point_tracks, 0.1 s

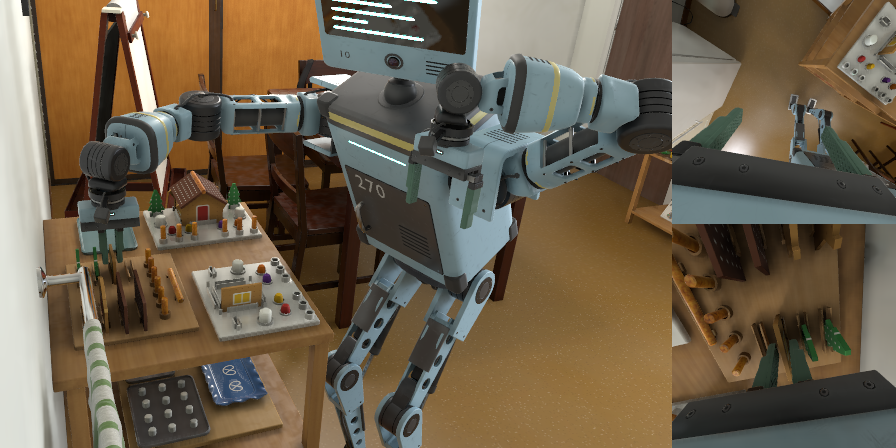R -460 67 1353, -8 90 43, -92 10 -39, 17. L 176 -27 1129, -8 90 43, -68 -37 64, 110. Base. Camera 740, 8 -90 -43
0: (107.3, 202.2, 1.302)
1: (120.5, 254.5, 1.360)
2: (101.9, 256.6, 1.346)
10: (448.5, 140.4, 1.077)
11: (409.1, 194.0, 1.170)
12: (468.0, 221.0, 1.087)
base: (0.000, 0.000, 0.000)

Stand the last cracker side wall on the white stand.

0: (107.8, 202.3, 1.302)
1: (118.4, 254.8, 1.359)
2: (104.2, 256.4, 1.348)
10: (448.6, 140.4, 1.077)
11: (409.1, 193.9, 1.170)
12: (468.0, 220.9, 1.087)
